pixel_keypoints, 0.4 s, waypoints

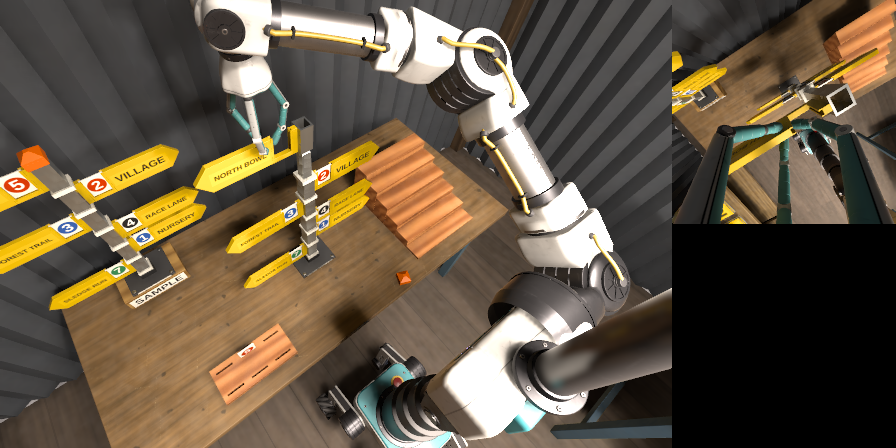R -144 -161 699, 2 51 86, 92 33 -22, 13, tips 0 -9 199, 15 9 199, -11 6 199. Base. Camera 1104, 3 -53 -84

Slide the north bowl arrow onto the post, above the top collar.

R419337560427401549435405553t498518493i481487492m523483488 B500500500
